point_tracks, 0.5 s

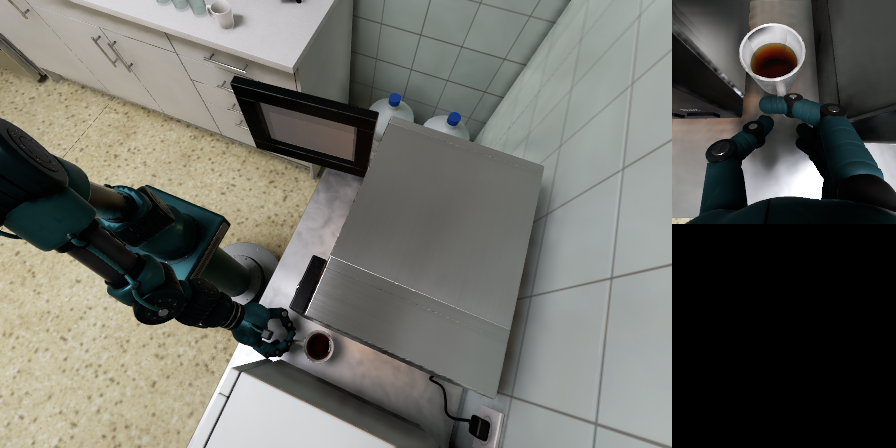R -128 282 768, 64 51 58, -39 86 -32, 26, tips 0 -22 144, 35 -13 126, 12 23 147, -12 23 147, -35 22 147. Camera 1752, 0 -35 -94
0: (245.1, 320.3, 0.699)
1: (288.0, 326.9, 0.776)
2: (279.9, 344.9, 0.761)
3: (0.000, -0.022, 0.144)
4: (0.035, -0.013, 0.126)
5: (0.012, 0.023, 0.147)
6: (-0.012, 0.023, 0.147)
7: (-0.035, 0.022, 0.147)

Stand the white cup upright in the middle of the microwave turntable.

0: (253.3, 324.3, 0.696)
1: (295.6, 330.5, 0.772)
2: (287.6, 348.8, 0.757)
4: (0.035, -0.014, 0.126)
6: (-0.012, 0.022, 0.147)
7: (-0.035, 0.023, 0.147)
